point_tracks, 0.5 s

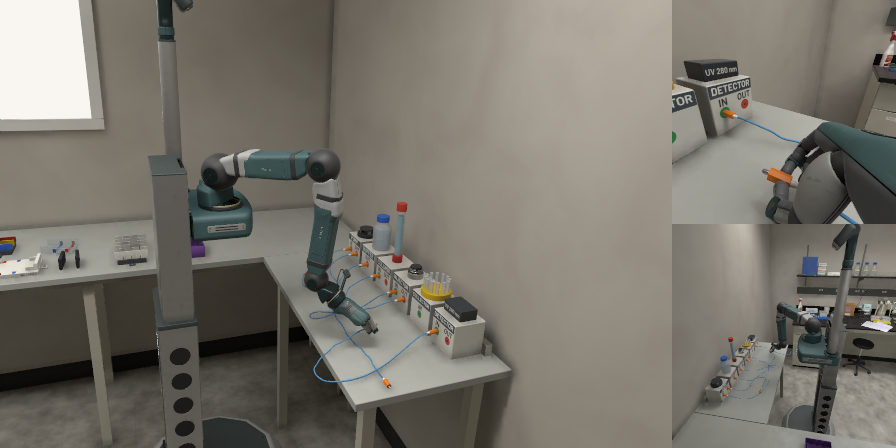R 111 330 1635, 49 66 57, 52 31 -80, 1, tips 18 35 106, 18 57 107, 7 45 62. Camera 897, 4 -94 -34
0: (352.4, 307.0, 1.566)
1: (368.7, 327.2, 1.643)
2: (372.7, 330.4, 1.626)
3: (0.018, 0.035, 0.106)
4: (0.018, 0.057, 0.107)
5: (0.007, 0.045, 0.062)

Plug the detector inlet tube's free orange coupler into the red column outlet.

0: (351.2, 287.4, 1.582)
1: (366.6, 304.7, 1.669)
2: (369.8, 308.5, 1.654)
3: (0.020, 0.045, 0.101)
4: (0.020, 0.046, 0.100)
